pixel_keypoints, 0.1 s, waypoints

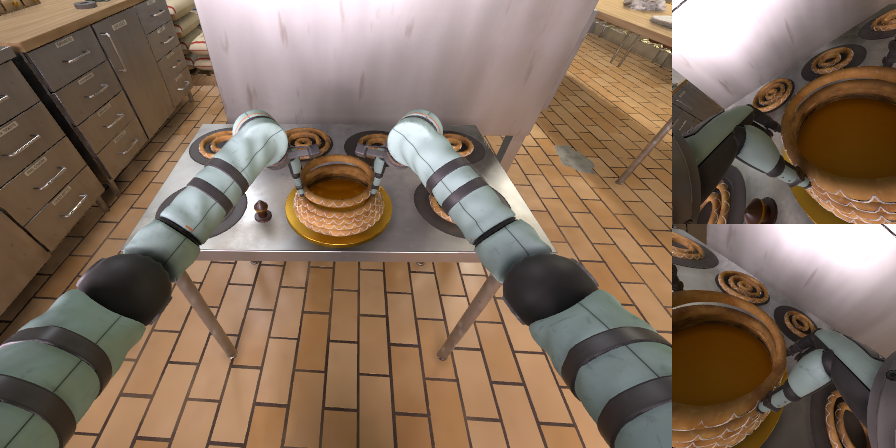R 86 -103 679, -25 64 73, 13 -72 68, 48, tips 10 -2 105, 11 82 106, 5 37 54. L -80 -102 679, 25 64 73, 13 72 -68, 47, tips 10 1 105, 11 -81 106, 5 -37 54. Base. Head 0 33. Camera 517, 0 -69 -72

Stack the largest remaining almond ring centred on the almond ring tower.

R556366502536443509536421495t503506501i502494501m500501499 L446365502466443509465422495t502496501i502505502m500499499 E503501
